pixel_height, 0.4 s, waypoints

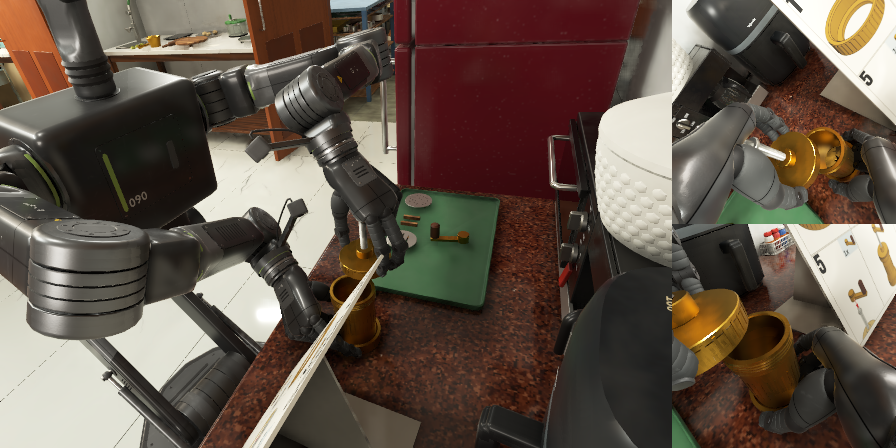R -24 498 430, 76 65 -4, -5 0 -100, 47, tips 16 4 125, 16 87 125, 6 45 62, -10 43 56, -22 42 51. L 3 369 458, 0 100 1, -66 -1 75, 67, tips 15 -5 124, 24 -87 125, 5 -87 125, -10 -43 56, -22 -42 51. Base. Camera 513, -6 57 82, 99 10 0

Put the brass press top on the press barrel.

R353329015500500500485t500511500i501490500m500500500r500500500l501499501 L349265145500475500485t501481499i499510500m500508499r500501500l500500500 B500500500
